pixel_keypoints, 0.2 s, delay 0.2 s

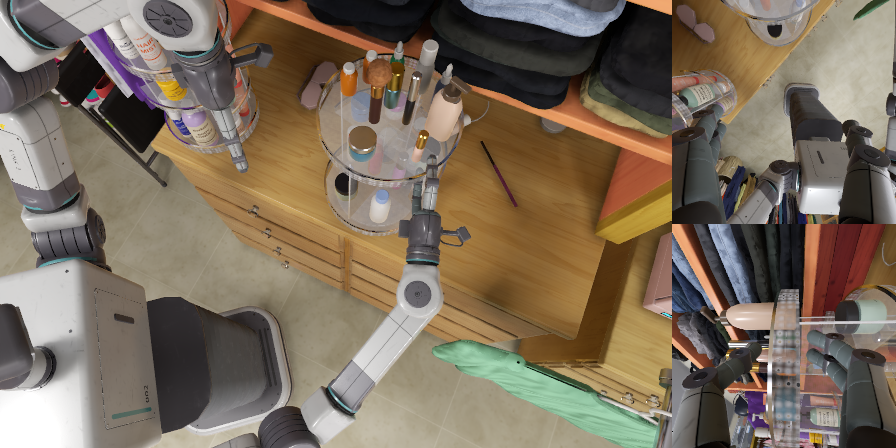R 173 -101 804, 11 -97 21, 4 22 98, 50, tips 0 -34 145, 12 33 146, -12 33 146. L -157 -157 650, 2 32 95, 25 92 -31, 126, tips 0 75 145, 12 -74 147, -12 -74 147. Camera 1086, -2 -32 -95

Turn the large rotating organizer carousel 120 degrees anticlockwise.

R593541484601437480593455489t500500500i500500500m500500500 L372266500405407500388286500
